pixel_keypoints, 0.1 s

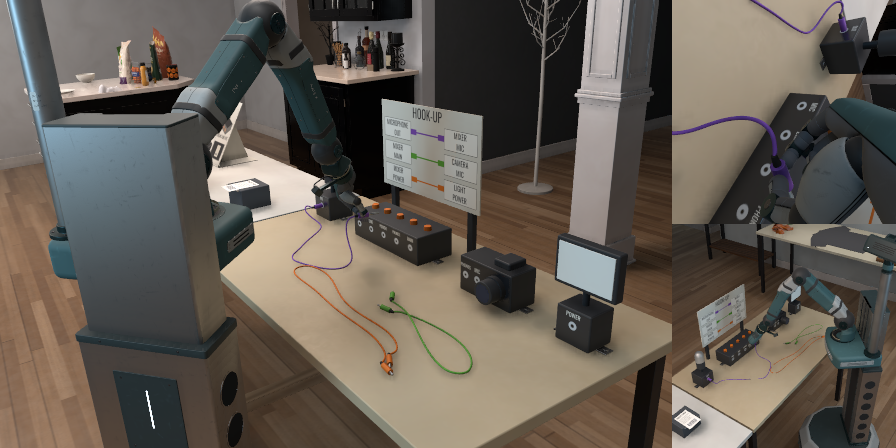R 78 -19 1630, 64 76 14, -18 -3 98, 3, tips 18 33 107, 19 58 108, 6 45 62. Base. Camera 672, -6 -94 -35

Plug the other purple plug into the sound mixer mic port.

R488434528518482533516482528t501510495i502490495m500500500 B500500500
